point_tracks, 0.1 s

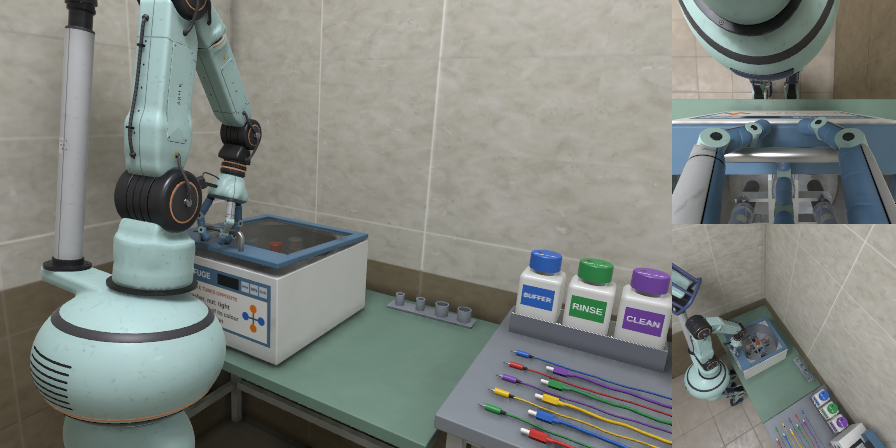R -276 32 1126, -21 98 -2, -48 -8 87, 36, tips 0 -26 146, 23 13 147, -22 13 147. Base. Camera 1296, 4 -97 -24
0: (228.5, 186.6, 1.129)
1: (221.0, 237.8, 1.102)
2: (214.6, 235.2, 1.151)
3: (0.000, -0.026, 0.146)
4: (0.023, 0.013, 0.147)
5: (-0.022, 0.013, 0.147)
base: (0.000, 0.000, 0.000)

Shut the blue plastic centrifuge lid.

0: (228.7, 189.2, 1.131)
1: (221.0, 240.2, 1.103)
2: (214.7, 237.6, 1.152)
5: (-0.023, 0.013, 0.146)
